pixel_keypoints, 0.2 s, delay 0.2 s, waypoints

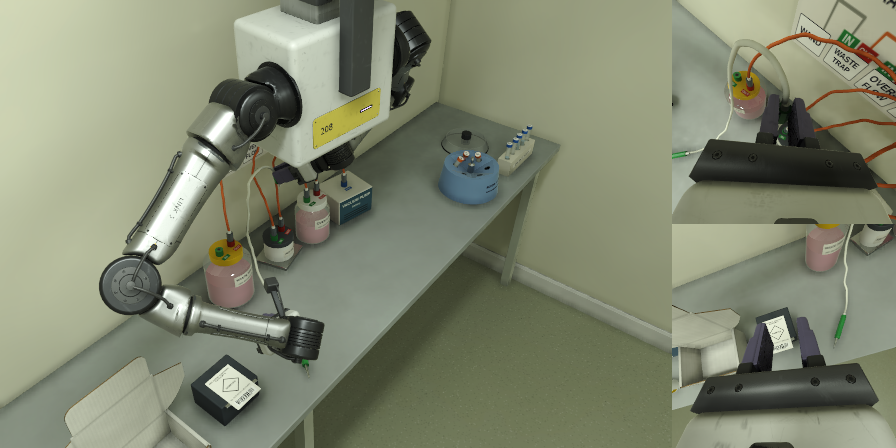R -160 220 1283, -56 3 83, 75 -41 52, 32. L -152 -134 1635, -90 31 30, 4 -64 77, 15. Base. Camera 2086, 1 -78 -63

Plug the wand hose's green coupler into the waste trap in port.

R452664500415662500434643500 L446469463407477466405484473 B500500500
